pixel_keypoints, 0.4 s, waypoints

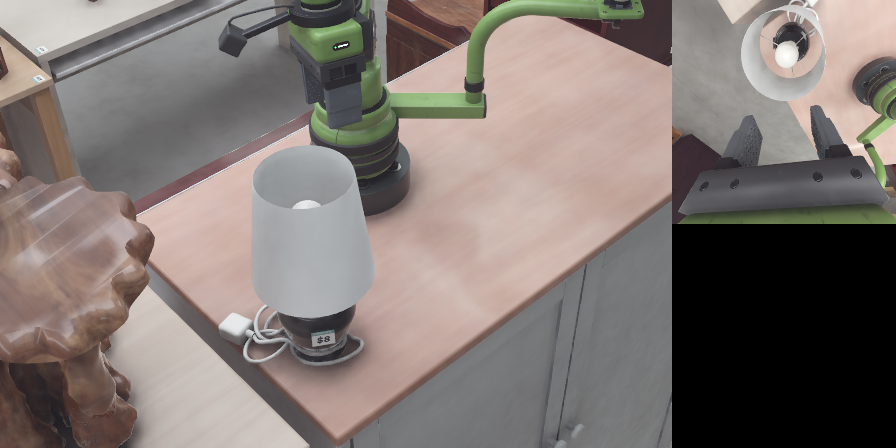R -4 -138 1062, 10 82 57, -38 -50 78, 60. Camera 978, -5 -75 -66

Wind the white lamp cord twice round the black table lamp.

R487157506512328506486288506
